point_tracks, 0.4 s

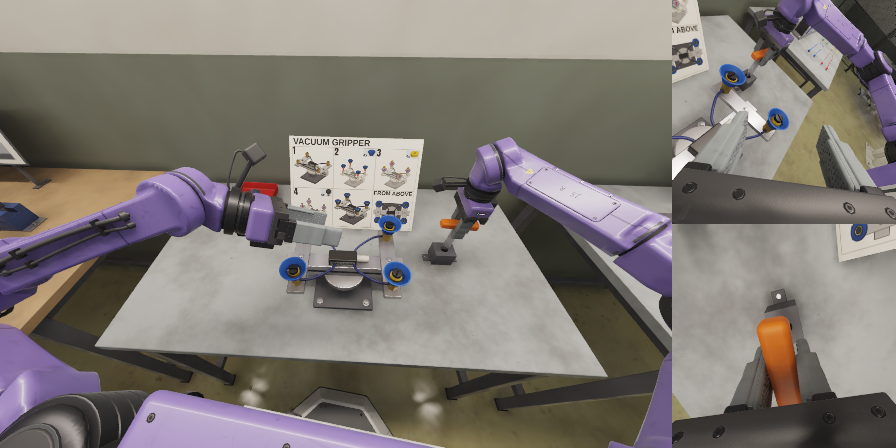R 326 15 606, 0 67 74, 12 -74 67, 28. L -18 6 381, 91 17 39, 32 33 -89, 74. Base. Head 9 48. Camera 600, 0 -67 -74
0: (476.0, 194.5, 0.517)
1: (457.6, 235.3, 0.590)
2: (453.3, 222.0, 0.622)
10: (249.8, 213.1, 0.334)
11: (332.7, 236.9, 0.339)
12: (317.4, 217.8, 0.423)
base: (0.000, 0.000, 0.000)
head: (0.157, 0.832)

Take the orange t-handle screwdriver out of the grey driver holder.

0: (494.7, 154.1, 0.412)
1: (468.8, 205.3, 0.494)
2: (463.6, 199.3, 0.508)
10: (249.6, 213.2, 0.334)
11: (332.6, 237.1, 0.339)
12: (317.2, 217.9, 0.422)
